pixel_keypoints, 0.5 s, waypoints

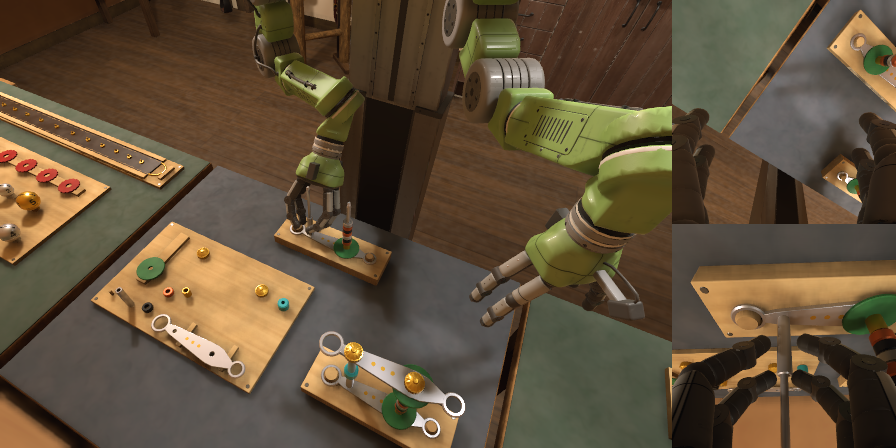R -60 -1 785, -27 91 30, 89 36 -28, 22, tips 18 -19 147, 18 19 147, -18 14 146, -18 -15 146. L 273 104 514, -1 63 77, -99 12 -11, 126, tips 18 74 147, 18 -74 147, -18 -74 147, -18 74 147. Base. Camera 1540, 1 -64 -77

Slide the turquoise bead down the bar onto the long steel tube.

R484414484458490486480502483t500494500i500505500m500510500r500490501 L741536500 B500500500
